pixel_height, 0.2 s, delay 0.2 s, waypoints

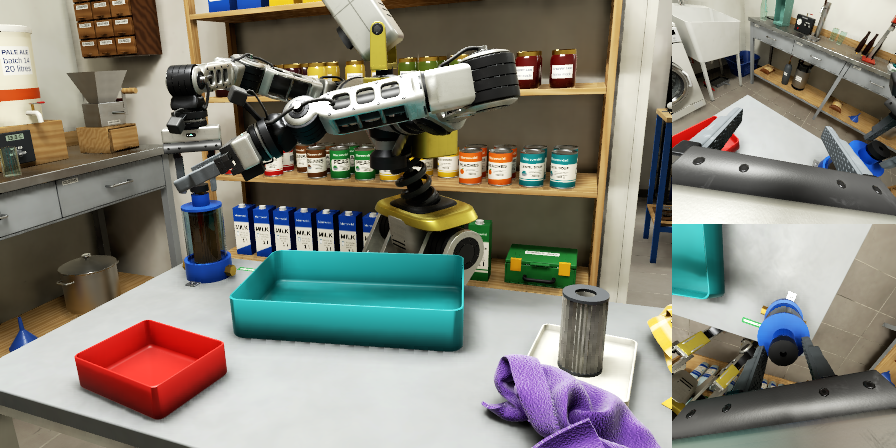R -293 226 1093, 0 100 0, -99 0 -16, 49. L -245 166 882, -92 39 -3, -3 0 100, 110. Base. Camera 421, -1 28 96, 100 5 0

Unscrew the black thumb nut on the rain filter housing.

R198185194500611500500 L191176255500499500500 B500500500
